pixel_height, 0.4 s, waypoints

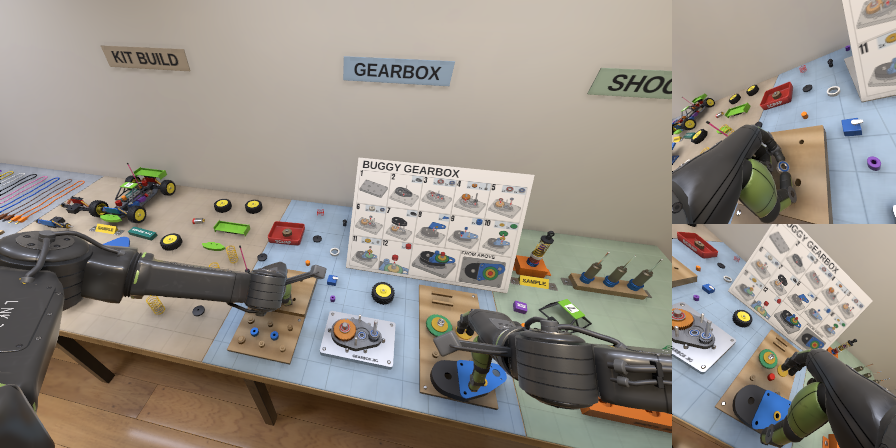R 235 510 241, 0 100 -1, 20 1 98, 84, tips 15 -3 125, 24 96 125, 6 97 125, -10 40 66, -21 39 60. L -123 610 444, 11 99 11, 30 7 -95, 5, tips 18 -33 106, 18 -61 108, 7 -45 65, -10 -42 57, -22 -41 52. Base. Camera 627, 0 65 76, 100 0 0

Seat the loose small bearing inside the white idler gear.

R469354117t500500500i500500500m500500500r500499500l500500500 L285292021496499511511t500507500i499492500m500501504r501501503l500500503 B500500500
